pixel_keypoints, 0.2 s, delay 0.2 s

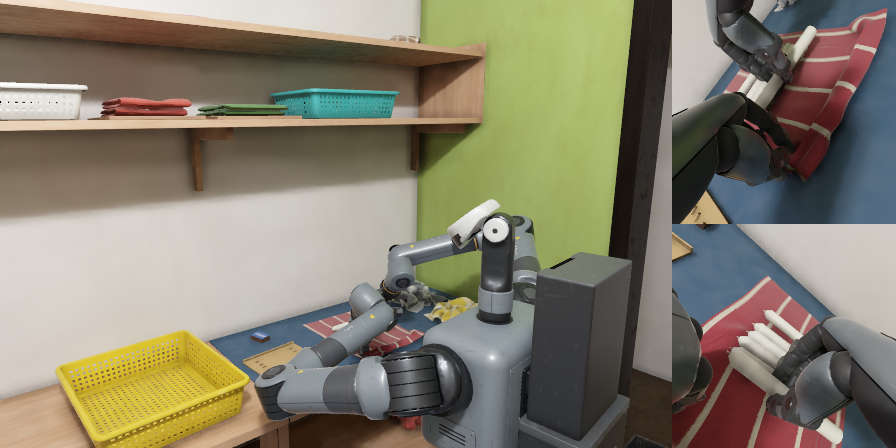R 113 319 1504, 2 98 20, -62 -15 77, 13, tips 17 30 124, 25 60 125, 6 59 124, -14 58 121. L 83 365 1388, 1 98 19, 12 19 -97, 0, tips 19 -58 117, 25 -65 123, 6 -42 122, -13 -53 121. Base. Camera 663, -2 -98 -20

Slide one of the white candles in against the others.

R530593512532648515527645509t501511497i500494498m500497499r500498499 L528628500t502488493i499511496m500504497r500500500
